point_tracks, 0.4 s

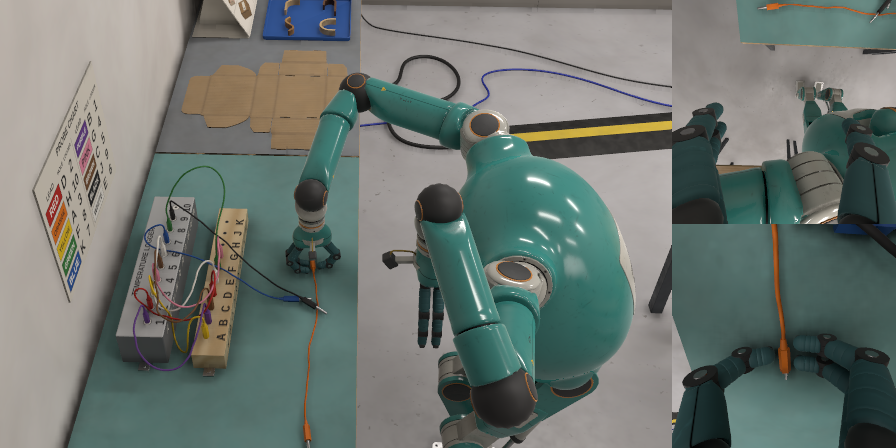R -54 107 1999, 0 73 69, -100 6 -6, 18, tips 0 -18 129, 12 17 131, -12 17 130. L 160 143 1451, 0 72 69, 4 -69 72, 126, tips 0 75 145, 12 -74 147, -12 -74 147. Base. Camera 1449, 0 -73 -69
0: (311.1, 231.7, 1.916)
1: (320.2, 267.2, 2.000)
2: (304.5, 268.3, 1.998)
3: (0.000, -0.018, 0.129)
4: (0.012, 0.017, 0.131)
5: (-0.012, 0.017, 0.130)
10: (432.1, 257.1, 1.369)
11: (425.2, 274.3, 1.504)
12: (428.2, 338.2, 1.399)
13: (0.000, 0.075, 0.145)
14: (0.012, -0.074, 0.147)
15: (-0.012, -0.074, 0.147)
base: (0.000, 0.000, 0.000)

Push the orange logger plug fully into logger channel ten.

0: (311.1, 232.0, 1.917)
1: (317.6, 267.7, 2.000)
2: (307.1, 268.4, 1.999)
3: (0.000, -0.012, 0.129)
4: (0.012, 0.009, 0.131)
5: (-0.012, 0.009, 0.130)
10: (432.1, 257.2, 1.369)
11: (425.1, 274.4, 1.505)
12: (428.2, 338.2, 1.399)
